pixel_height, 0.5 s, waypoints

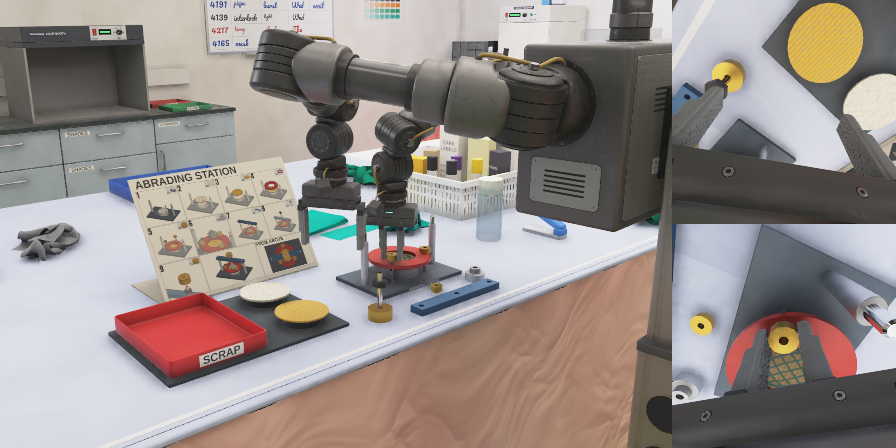R 121 516 1542, 0 100 0, -96 0 28, 27. L -14 425 1361, 0 100 0, -93 0 37, 110. Base. Camera 596, 0 28 96, 100 2 0

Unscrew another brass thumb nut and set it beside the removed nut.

R391247096500520500488 L332240172500500500500 B500500500
